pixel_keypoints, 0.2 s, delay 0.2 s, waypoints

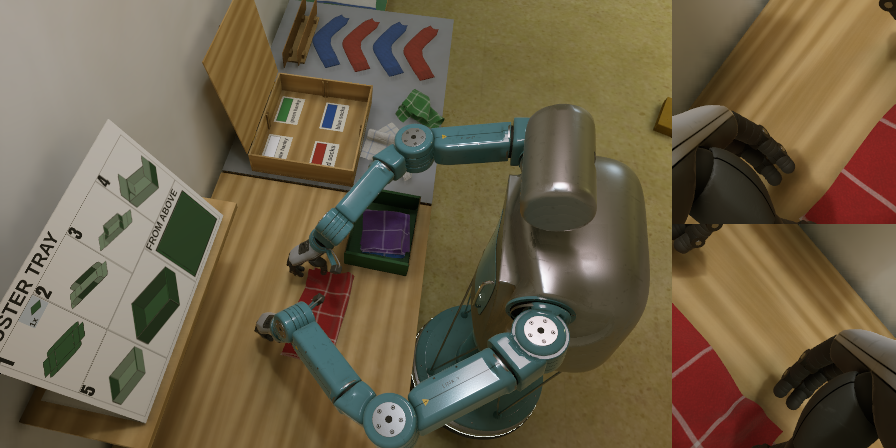R -64 126 1327, 22 53 82, -97 4 23, 45, tips 15 17 124, 21 77 125, 4 77 125. L -131 280 1233, 20 59 78, 88 24 -41, 46, tips 15 -16 124, 22 -77 125, 4 -77 125. Base. Camera 1256, 0 -52 -85

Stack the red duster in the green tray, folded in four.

R473545483496568494469581482t500499500i500500500m500500500 L438628492457676490439648498t500501500i500500500m500500500 B499500500
